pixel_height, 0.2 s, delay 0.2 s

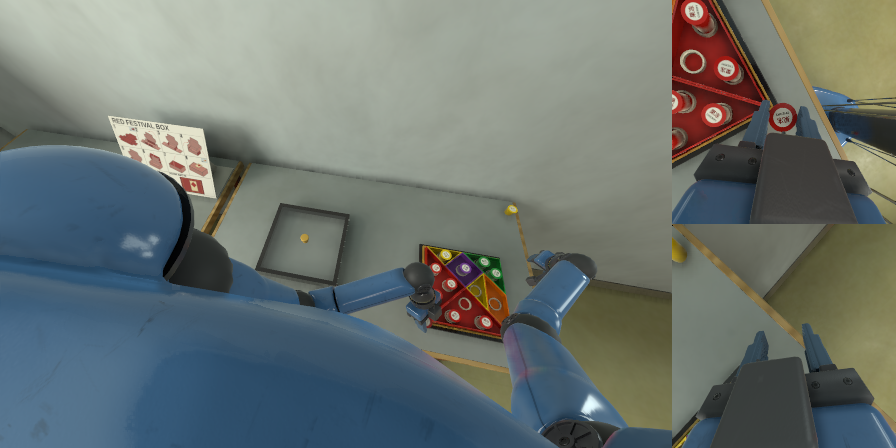R 749 786 273, 38 86 33, 66 0 -75, 50. L 285 753 78, 33 86 -37, -75 0 -66, 40. Base. Camera 850, 0 87 49, 100 0 0

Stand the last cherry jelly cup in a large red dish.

R539264062500500500500 L427321097500500500498 B503435561
